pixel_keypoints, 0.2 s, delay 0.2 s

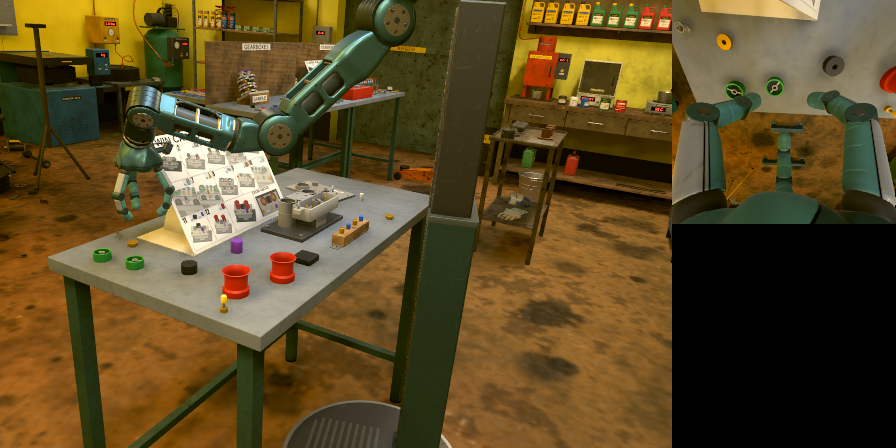R -426 -33 1164, -7 93 35, 58 32 -75, 62, tips 0 -39 152, 34 20 153, -34 19 153. Base. Camera 545, 7 -94 -35

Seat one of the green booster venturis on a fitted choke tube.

R303396497301469495311485499t500500500i500500500m500500500 B506500478
